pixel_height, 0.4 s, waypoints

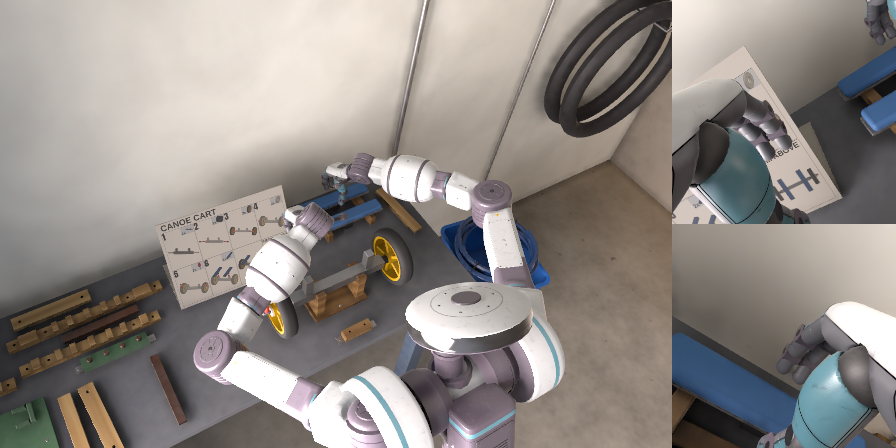R 127 1668 1502, 1 100 -1, -51 1 86, 68, tips 21 14 153, 34 102 155, 9 102 155. L 3 1557 1203, 0 100 1, 51 1 -86, 68, tips 21 -14 153, 34 -103 155, 9 -102 154. Base. Camera 1758, 6 77 63, 100 -8 0

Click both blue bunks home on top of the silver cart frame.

R334196067501499501478t500513500i500488500m500488500 L298236201500500498499t500500500i500500500m500501500 B500500500
